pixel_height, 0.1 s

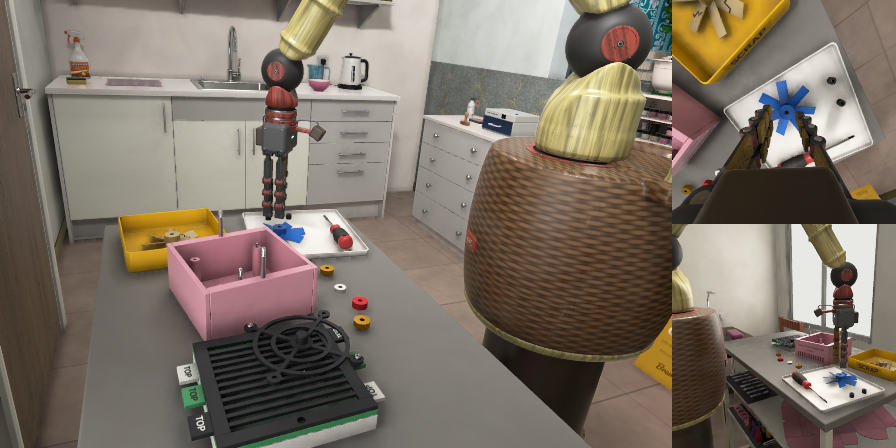R -101 354 967, -1 100 -1, 19 1 98, 37. Camera 434, 3 37 93, 100 -7 0

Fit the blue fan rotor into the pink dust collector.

R278209067500501499500
